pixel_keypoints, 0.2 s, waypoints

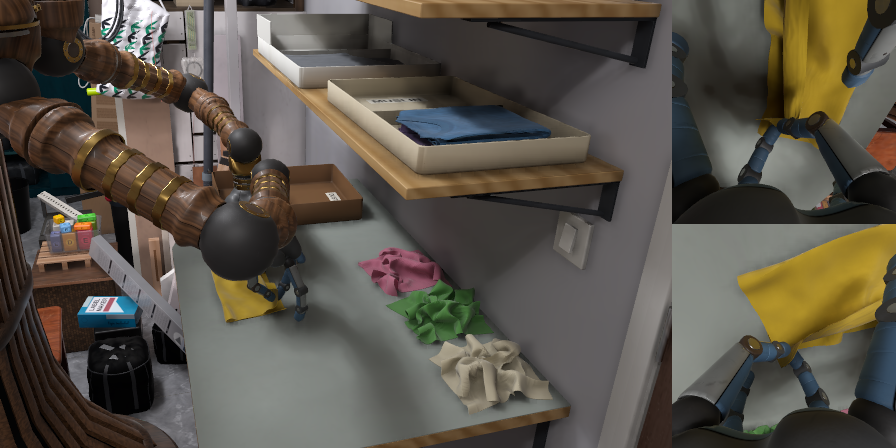R -144 161 1390, -4 89 45, 69 -30 66, 0, tips 0 0 172, 146 0 157, 0 17 177, -88 0 179. L -218 79 1567, -1 93 36, -34 33 -88, 0, tips 0 -1 171, 141 0 160, 1 -19 177, -146 0 158. Camera 1552, 3 -91 -41

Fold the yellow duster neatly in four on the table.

R434538501423617489446600512t500460507i499500500m501518503r445500481 L412480502407556487420539516t500545509i501500500m499483502r500500500
